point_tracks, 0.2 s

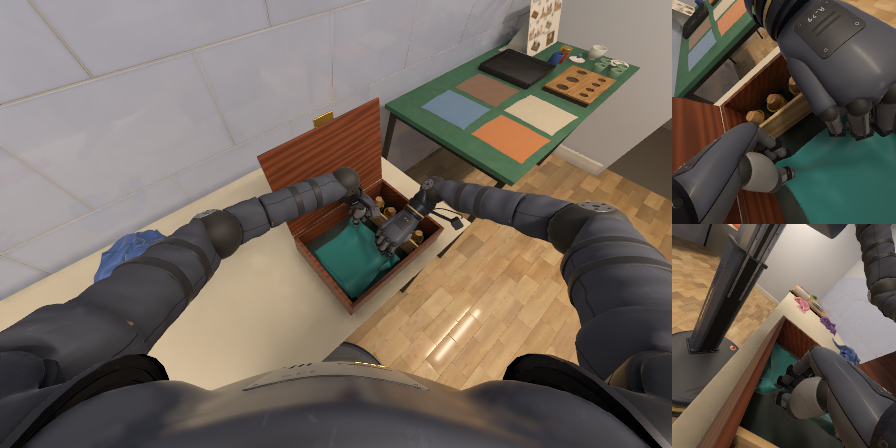R 158 87 717, -19 66 73, -75 38 -55, 0, tips 15 39 124, 22 50 126, 4 51 126, -13 47 121, -27 49 109. L 70 -3 776, -20 67 72, -75 37 -55, 0, tips 15 -39 125, 23 -53 126, 5 -52 126, -12 -47 121, -28 -49 109. Base. Head 0 57. Camera 708, 0 -54 -84
0: (403.2, 226.0, 0.630)
1: (389.3, 250.4, 0.723)
2: (385.1, 253.4, 0.712)
3: (0.015, 0.039, 0.124)
4: (0.022, 0.050, 0.126)
5: (0.004, 0.051, 0.126)
6: (-0.013, 0.047, 0.121)
7: (-0.027, 0.049, 0.109)
10: (367.6, 194.5, 0.689)
11: (354.4, 223.2, 0.770)
12: (358.7, 221.0, 0.781)
13: (0.015, -0.039, 0.125)
14: (0.023, -0.053, 0.126)
15: (0.005, -0.052, 0.126)
16: (-0.012, -0.047, 0.121)
17: (-0.028, -0.049, 0.109)
base: (0.000, 0.000, 0.000)
head: (-0.001, 0.999)

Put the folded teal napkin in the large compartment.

0: (403.2, 226.0, 0.630)
1: (389.3, 250.4, 0.723)
2: (385.2, 253.4, 0.712)
3: (0.016, 0.045, 0.122)
4: (0.021, 0.053, 0.126)
5: (0.004, 0.054, 0.125)
6: (-0.013, 0.055, 0.122)
7: (-0.028, 0.056, 0.110)
10: (367.3, 194.0, 0.689)
11: (354.2, 222.8, 0.770)
12: (358.4, 220.5, 0.781)
13: (0.015, -0.045, 0.122)
14: (0.021, -0.052, 0.124)
15: (0.004, -0.054, 0.124)
16: (-0.012, -0.055, 0.122)
17: (-0.028, -0.056, 0.110)
